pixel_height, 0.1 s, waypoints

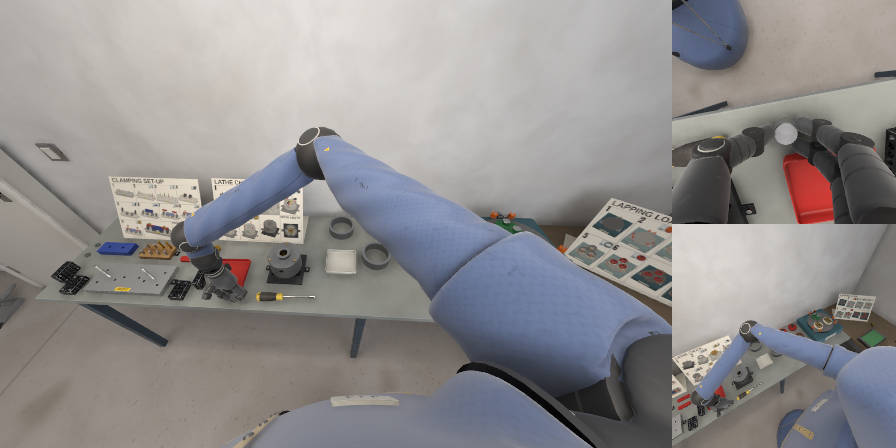R -401 827 404, 0 100 1, -96 0 30, 22, tips 0 -23 177, 15 22 178, -15 22 178. Base. Head -12 46. Camera 856, 0 72 69, 100 0 0

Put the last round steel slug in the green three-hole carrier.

R232294029499501500484t500517493i500487495m500488495 B500500500 E501500
